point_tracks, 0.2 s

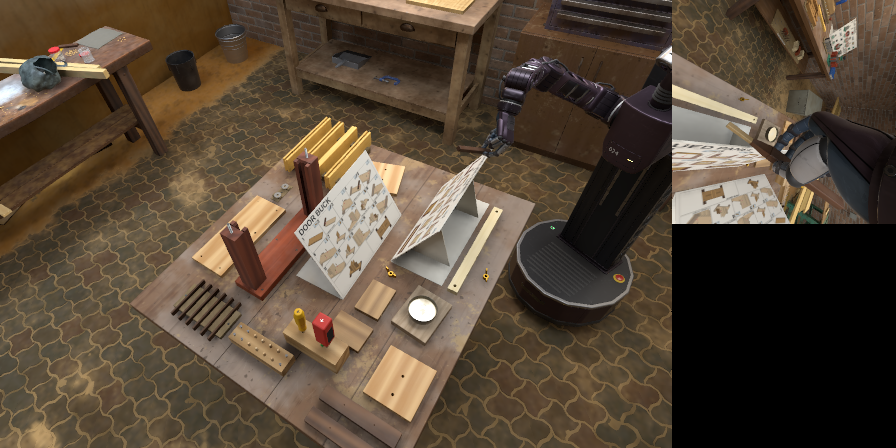R 443 -218 1250, -55 50 66, 29 86 -41, 8, tips 10 30 103, 21 50 104, 1 51 104, -8 34 48, -16 30 49. Base. Camera 1232, -8 -64 -77
0: (519.8, 122.0, 1.171)
1: (483.4, 145.2, 1.256)
2: (487.6, 152.7, 1.245)
3: (0.010, 0.030, 0.103)
4: (0.021, 0.050, 0.104)
5: (0.001, 0.051, 0.104)
6: (-0.008, 0.034, 0.048)
7: (-0.016, 0.030, 0.049)
base: (0.000, 0.000, 0.000)

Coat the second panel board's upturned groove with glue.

0: (520.4, 123.1, 1.168)
1: (484.4, 147.3, 1.252)
2: (487.4, 152.7, 1.244)
3: (0.015, 0.060, 0.086)
4: (0.017, 0.034, 0.097)
5: (0.004, 0.036, 0.096)
7: (-0.016, 0.031, 0.048)
base: (0.027, 0.027, -0.014)
